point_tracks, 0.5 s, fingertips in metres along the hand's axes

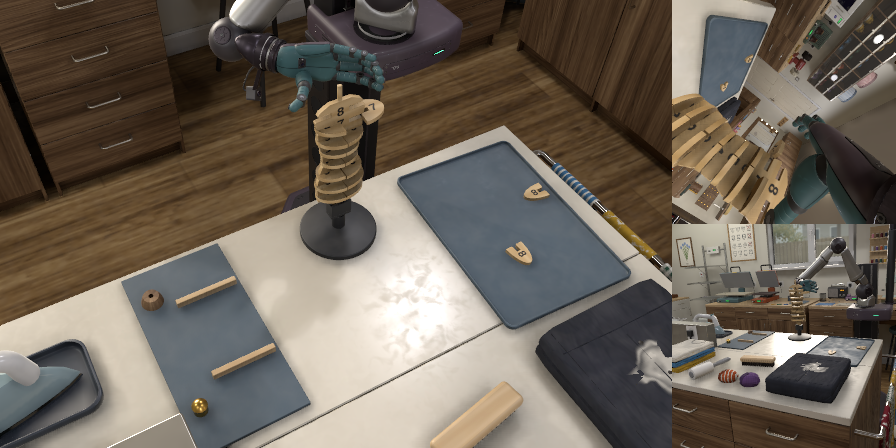R 9 -209 1210, 47 69 -56, 88 -30 37, 96, tips 15 -36 107, 21 129 107, 4 129 109, -14 123 109, -32 119 91. Base. Camera 1950, 1 -66 -75
0: (308.3, 59.0, 1.277)
1: (309.4, 107.2, 1.189)
2: (369.9, 90.8, 1.232)
3 thumb: (0.015, -0.036, 0.107)
4 index: (0.021, 0.129, 0.107)
5 middle: (0.004, 0.129, 0.109)
6 ring: (-0.014, 0.123, 0.109)
7 little: (-0.032, 0.119, 0.091)
base: (0.000, 0.000, 0.000)

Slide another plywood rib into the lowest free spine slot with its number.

0: (311.4, 64.1, 1.269)
1: (312.7, 113.2, 1.181)
2: (373.6, 95.6, 1.222)
3 thumb: (0.015, -0.030, 0.112)
4 index: (0.021, 0.125, 0.111)
5 middle: (0.004, 0.126, 0.112)
6 ring: (-0.013, 0.125, 0.109)
7 little: (-0.029, 0.121, 0.088)
